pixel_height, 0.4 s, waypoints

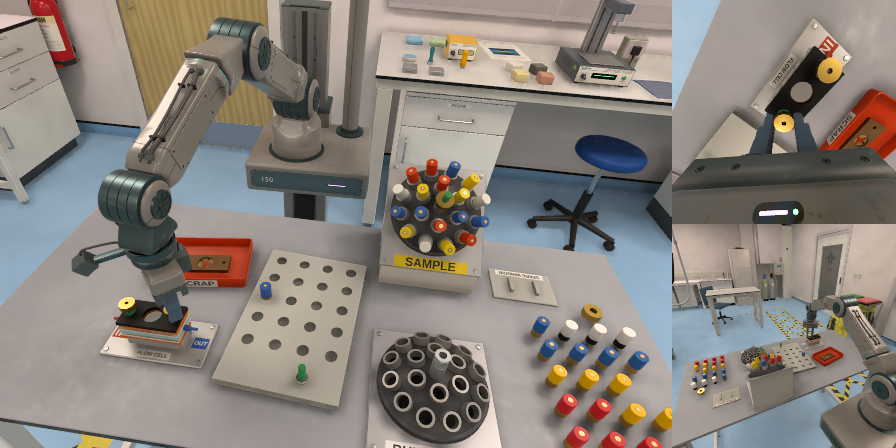R -249 549 432, 0 100 0, -58 0 81, 25. Camera 653, 3 63 77, 100 -5 0

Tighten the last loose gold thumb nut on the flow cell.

R171307103500614500491
